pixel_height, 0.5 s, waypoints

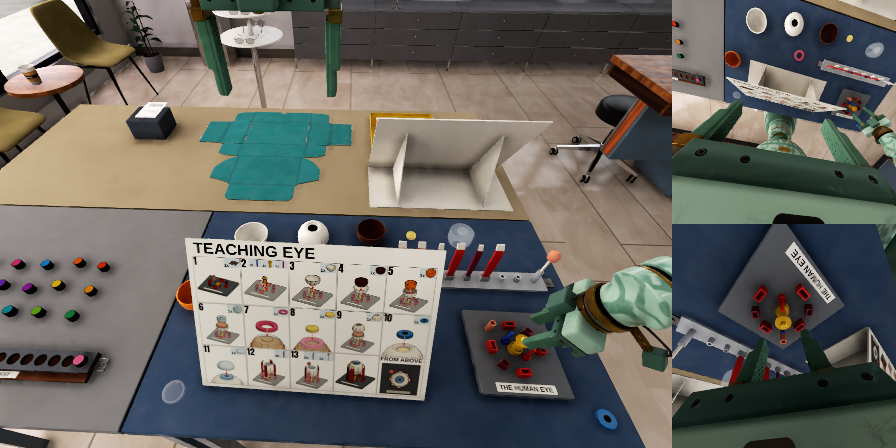R 362 551 241, -23 96 18, -59 1 -80, 46. L -66 154 354, 0 100 -1, 100 0 -3, 110. Base. Camera 659, 0 74 67, 100 0 0

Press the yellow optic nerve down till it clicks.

R536327116481504474500 L276081505
